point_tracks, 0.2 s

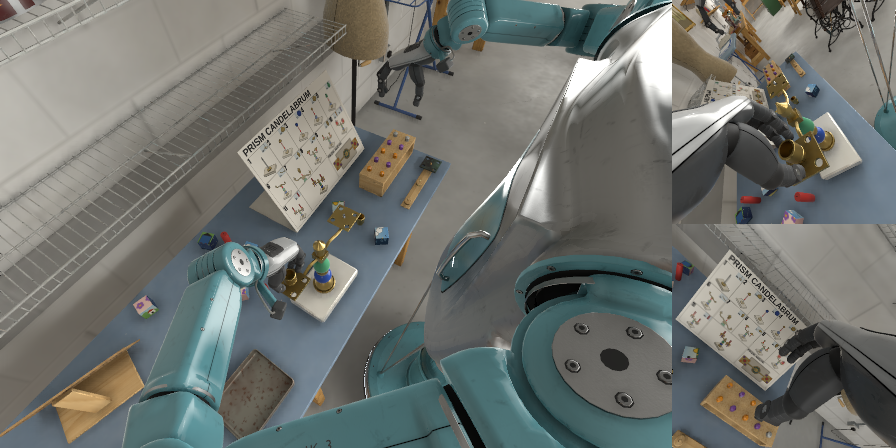R 155 -312 824, 3 56 83, -86 -42 31, 72, tips 15 3 124, 24 90 125, 6 90 125. L -97 105 683, 2 57 82, -43 74 -51, 35, tips 15 -22 124, 24 -71 125, 6 -72 125. Base. Camera 875, -3 -56 -83
0: (405.9, 45.5, 0.725)
1: (416.2, 100.3, 0.810)
2: (381.8, 89.0, 0.838)
3: (0.015, 0.003, 0.124)
4: (0.024, 0.090, 0.125)
5: (0.006, 0.090, 0.125)
10: (277.6, 244.4, 0.584)
11: (279.9, 286.9, 0.669)
12: (293.8, 264.3, 0.697)
13: (0.015, -0.022, 0.124)
14: (0.024, -0.071, 0.125)
15: (0.006, -0.072, 0.125)
base: (0.000, 0.000, 0.000)

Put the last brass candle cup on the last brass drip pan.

0: (405.8, 45.6, 0.725)
1: (416.3, 100.3, 0.810)
2: (381.7, 89.0, 0.839)
3: (0.015, 0.004, 0.124)
10: (277.4, 244.9, 0.583)
11: (284.4, 288.0, 0.667)
12: (290.5, 263.1, 0.698)
13: (0.015, -0.021, 0.124)
